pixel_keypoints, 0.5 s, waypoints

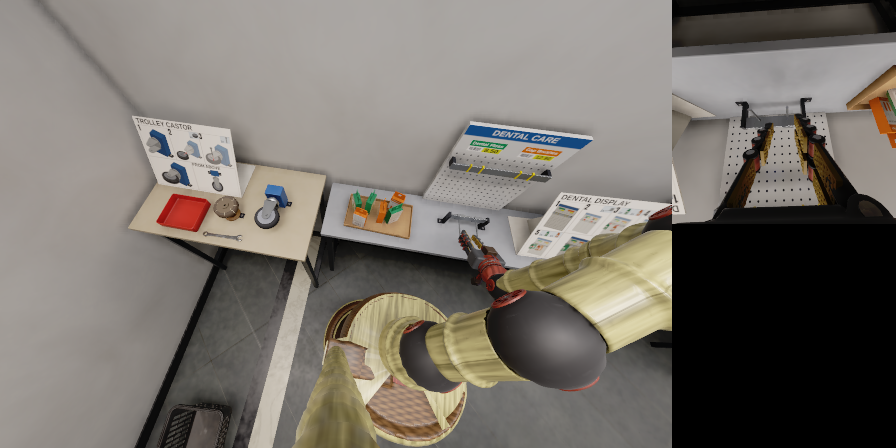R 527 56 887, 16 -46 87, -98 -18 8, 34. Base. Camera 941, 0 -43 -90

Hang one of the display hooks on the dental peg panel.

R642543521636518517622515517 B500500500
